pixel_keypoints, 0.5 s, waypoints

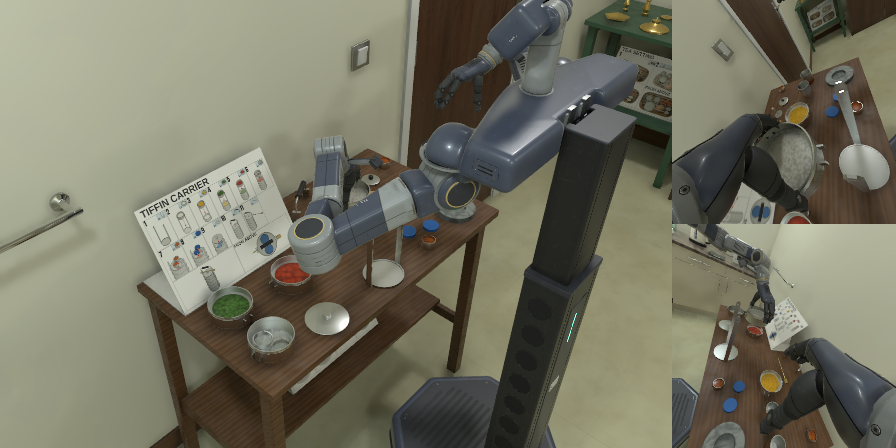R 349 -331 1858, -17 91 39, -93 -2 -37, 96, tips 15 -12 123, 21 106 124, 4 106 125, -13 107 122, -28 104 102. L 37 -77 1721, 4 77 64, -23 63 -74, 96, tips 15 13 122, 22 -111 120, 4 -112 124, -13 -108 121, -28 -103 103. Base. Camera 1255, 0 -79 -62

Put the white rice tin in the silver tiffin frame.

R633260500t500500500i500500500r500500500 L514369479517448481511411480t496485502i498514504m502516502r502510503 B500500500
